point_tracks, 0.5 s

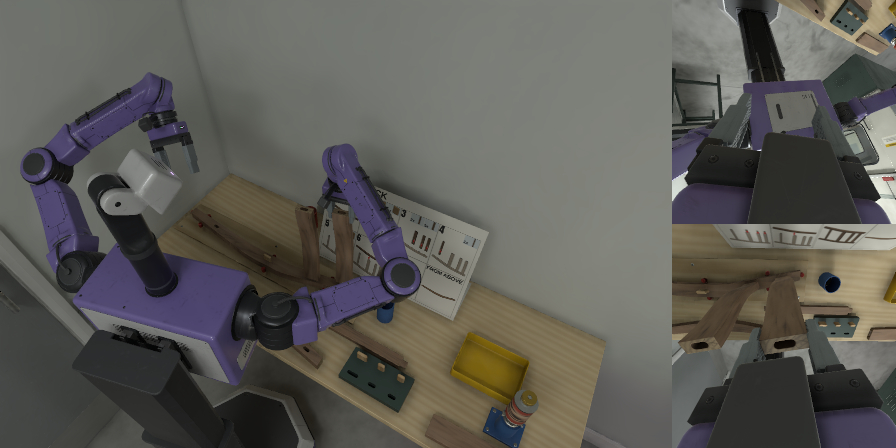R 17 -26 1290, 3 65 76, 94 25 -25, 54. L -411 -139 1176, 22 94 25, 91 -11 -40, 80. Base. Camera 1381, -3 -65 -76
0: (340.1, 184.2, 1.199)
1: (329.2, 210.8, 1.299)
2: (353.0, 217.0, 1.281)
10: (165.2, 125.1, 1.146)
11: (194.3, 167.3, 1.156)
12: (165.3, 173.3, 1.196)
base: (0.000, 0.000, 0.000)

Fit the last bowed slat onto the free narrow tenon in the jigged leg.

0: (340.1, 185.3, 1.200)
1: (330.8, 212.2, 1.299)
2: (351.4, 217.5, 1.283)
10: (165.1, 125.3, 1.147)
11: (194.2, 167.5, 1.156)
12: (165.2, 173.4, 1.196)
